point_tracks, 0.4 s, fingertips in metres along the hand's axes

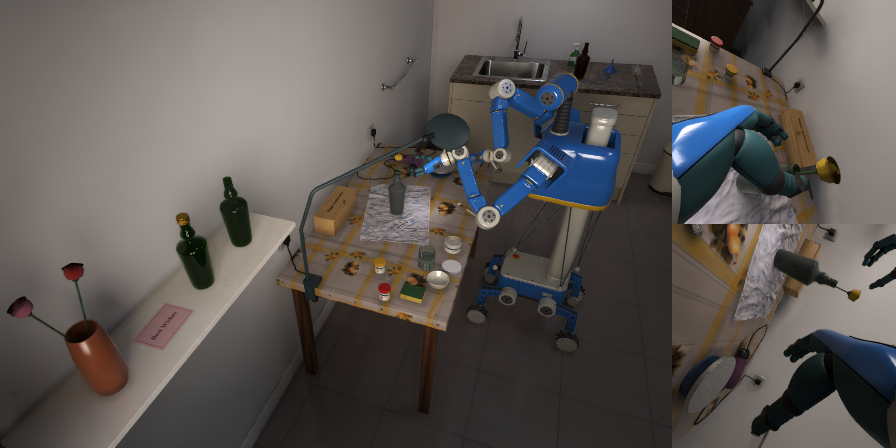R 687 -352 2401, -17 -24 96, -97 18 -13, 96, tips 15 -11 123, 21 104 124, 4 104 125. L 373 -289 2162, -72 -21 66, 50 -81 29, 62, tips 15 -8 124, 21 -85 125, 4 -85 125. Base. Camera 1398, -7 -80 -59
0: (474.7, 159.2, 2.286)
1: (474.4, 155.1, 2.408)
2: (453.9, 158.6, 2.393)
3 thumb: (0.015, -0.011, 0.123)
4 index: (0.021, 0.104, 0.124)
5 middle: (0.004, 0.104, 0.125)
10: (434.5, 165.8, 2.082)
11: (416.7, 156.1, 2.174)
12: (409.0, 169.3, 2.150)
13 thumb: (0.015, -0.008, 0.124)
14 index: (0.021, -0.085, 0.125)
15 middle: (0.004, -0.085, 0.125)
base: (0.000, 0.000, 0.000)

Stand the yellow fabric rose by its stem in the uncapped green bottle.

done
